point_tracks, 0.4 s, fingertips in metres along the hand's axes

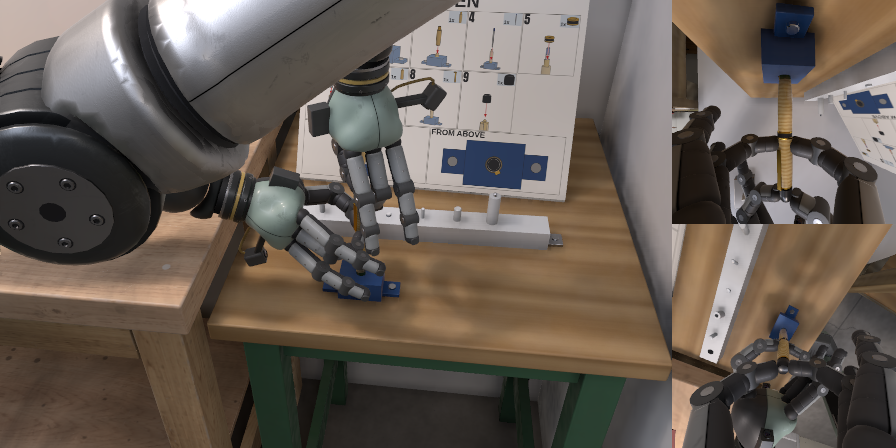R 30 -30 757, 4 78 62, 38 56 -73, 8, tips 0 -15 129, 23 82 144, 0 11 130, -23 79 145. L 36 10 787, 94 26 21, 3 -68 73, 9, tips 0 15 129, 23 -77 145, 0 -12 130, -23 -77 145. Base. Camera 1405, -4 -79 -61
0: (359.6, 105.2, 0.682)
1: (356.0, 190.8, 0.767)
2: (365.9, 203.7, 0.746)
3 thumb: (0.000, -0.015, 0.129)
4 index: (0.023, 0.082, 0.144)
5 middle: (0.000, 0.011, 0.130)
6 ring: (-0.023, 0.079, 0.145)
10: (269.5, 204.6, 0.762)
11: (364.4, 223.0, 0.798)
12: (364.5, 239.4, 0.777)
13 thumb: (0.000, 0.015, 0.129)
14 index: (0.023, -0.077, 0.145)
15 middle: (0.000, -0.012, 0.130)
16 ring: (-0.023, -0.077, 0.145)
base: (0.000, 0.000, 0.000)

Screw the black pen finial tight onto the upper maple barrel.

0: (358.4, 105.3, 0.683)
1: (358.3, 192.5, 0.765)
2: (361.5, 202.3, 0.749)
3 thumb: (0.000, -0.010, 0.125)
4 index: (0.023, 0.080, 0.145)
5 middle: (0.000, 0.003, 0.125)
6 ring: (-0.023, 0.078, 0.145)
10: (269.3, 204.0, 0.763)
11: (364.1, 224.8, 0.796)
12: (364.1, 236.2, 0.781)
13 thumb: (0.000, 0.000, 0.120)
14 index: (0.023, -0.078, 0.145)
15 middle: (0.000, 0.017, 0.103)
16 ring: (-0.023, -0.078, 0.145)
